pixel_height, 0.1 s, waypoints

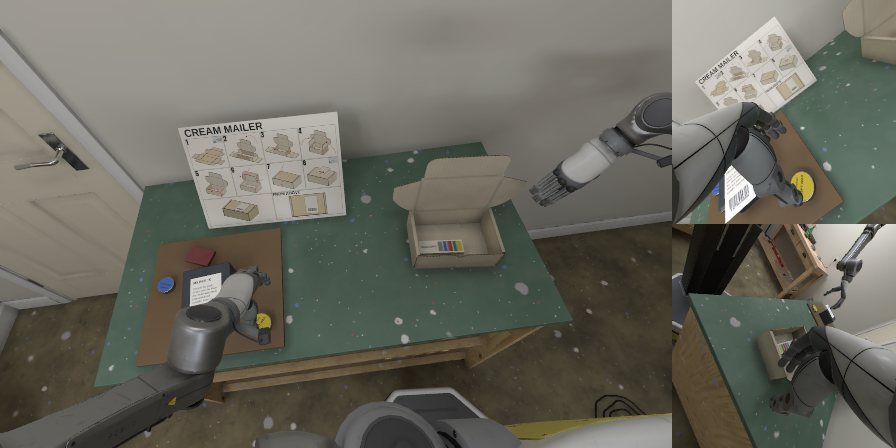R 482 657 490, -11 96 24, -84 4 -54, 45, tips 14 20 134, 25 81 136, 7 81 135, -11 82 131. L -208 682 235, 5 100 3, 1 3 -100, 90, tips 10 2 134, 25 -104 136, 7 -104 136, -11 -105 131. Base. Camera 823, -5 84 54, 100 6 0

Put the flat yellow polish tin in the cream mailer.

R550192166499502500501t500500500i500500500m500500500r500501500 L249313117499500504501t500500500i500500500m500500500r500500500 B500500500
